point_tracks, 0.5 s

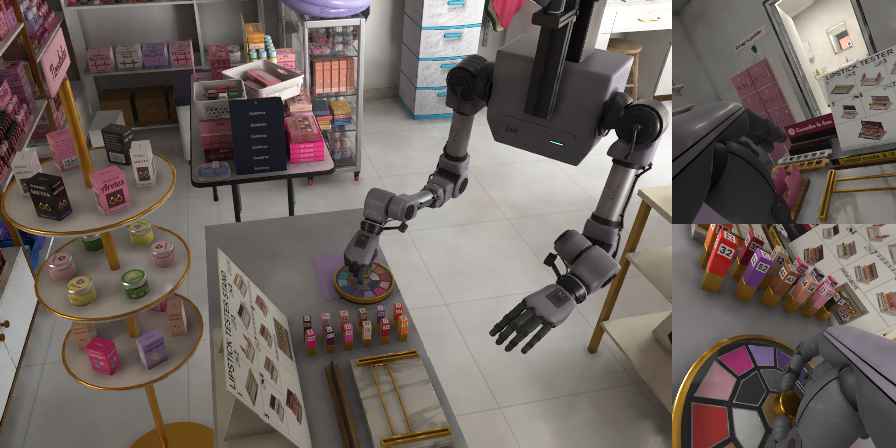R 77 155 1638, -4 81 58, -48 49 -72, 11, tips 15 27 106, 22 61 107, 5 45 62, -12 43 56, -28 40 51. L 359 225 1201, -53 76 38, 63 6 77, 96, tips 15 12 123, 26 -105 124, 5 -106 125, -16 -106 122, -40 -102 103. Base. Camera 1102, 0 -81 -58
0: (365.2, 244.4, 1.568)
1: (364.8, 275.2, 1.649)
2: (359.8, 281.3, 1.627)
3: (0.015, 0.027, 0.106)
4: (0.022, 0.061, 0.107)
5: (0.005, 0.045, 0.062)
6: (-0.012, 0.043, 0.056)
7: (-0.028, 0.040, 0.051)
10: (548.1, 290.3, 1.155)
11: (519.9, 329.4, 1.246)
12: (497.4, 334.4, 1.156)
13: (0.015, 0.012, 0.123)
14: (0.026, -0.105, 0.124)
15: (0.005, -0.106, 0.125)
16: (-0.016, -0.106, 0.122)
17: (-0.040, -0.102, 0.103)
base: (0.000, 0.000, 0.000)

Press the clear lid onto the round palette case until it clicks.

0: (365.5, 236.9, 1.555)
1: (365.4, 267.7, 1.637)
2: (359.6, 274.8, 1.612)
3: (0.015, 0.025, 0.107)
4: (0.022, 0.067, 0.109)
5: (0.005, 0.044, 0.068)
6: (-0.012, 0.041, 0.062)
7: (-0.028, 0.039, 0.055)
10: (548.1, 290.4, 1.155)
11: (520.0, 329.5, 1.246)
12: (497.4, 334.4, 1.156)
